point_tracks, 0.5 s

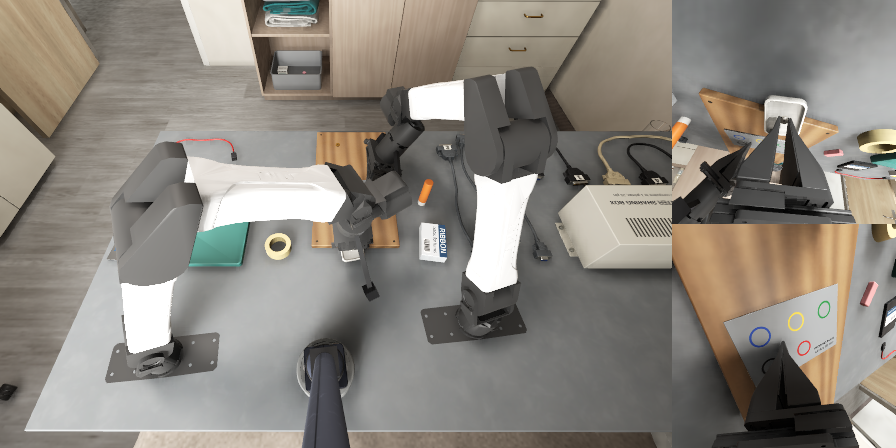R 77 -78 776, -49 53 69, -86 -19 -47, 0. L 34 51 683, -1 11 99, -99 11 -2, 11. Camera 632, 0 -55 -84
0: (396.7, 158.5, 0.694)
1: (369.4, 192.2, 0.781)
2: (362.8, 190.3, 0.771)
10: (354.6, 244.1, 0.564)
11: (343.8, 247.0, 0.683)
12: (357.8, 245.4, 0.683)

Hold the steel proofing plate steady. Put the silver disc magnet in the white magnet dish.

10: (353.5, 245.5, 0.571)
11: (345.0, 248.2, 0.690)
12: (354.2, 247.2, 0.690)
